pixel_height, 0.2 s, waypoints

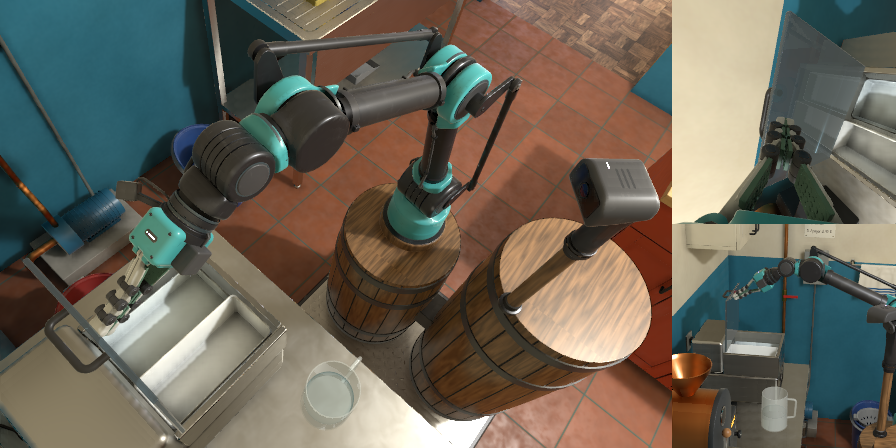R -219 597 193, -59 55 -60, 36 84 42, 0. Camera 1066, 9 86 50, 99 -11 0

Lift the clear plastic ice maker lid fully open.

R110316470502500498501
